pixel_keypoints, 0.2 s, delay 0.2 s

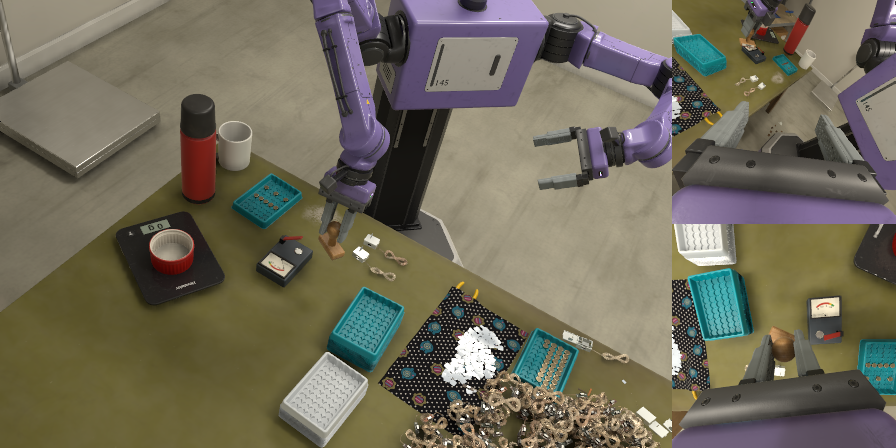R -4 14 1391, -28 84 47, -88 -41 22, 30. L 424 -128 1430, -93 14 34, 4 -89 46, 94. Camera 1168, 14 -68 -72

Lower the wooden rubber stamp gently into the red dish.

R494433488481513491472507487 L765391500
